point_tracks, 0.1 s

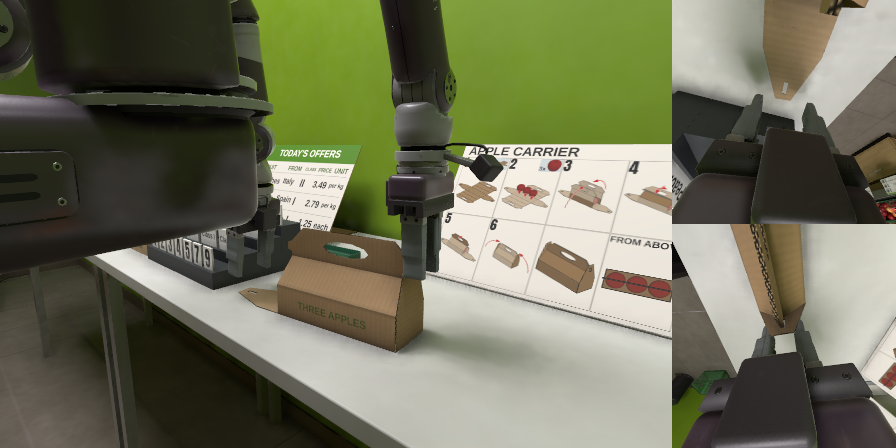R 113 55 554, 3 98 19, 60 -17 78, 30. L -158 74 769, -10 96 27, -61 16 -78, 58. Base. Camera 277, -1 -98 -20
0: (421.5, 174.0, 0.531)
1: (411.7, 269.6, 0.534)
2: (428.6, 260.3, 0.573)
10: (251.9, 199.9, 0.736)
11: (232.2, 268.4, 0.739)
12: (264.8, 258.4, 0.799)
base: (0.000, 0.000, 0.000)

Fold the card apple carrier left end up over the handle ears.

0: (421.5, 174.1, 0.531)
1: (411.6, 269.6, 0.534)
2: (428.5, 260.4, 0.573)
10: (249.9, 206.9, 0.744)
11: (230.6, 274.6, 0.747)
12: (262.9, 264.0, 0.808)
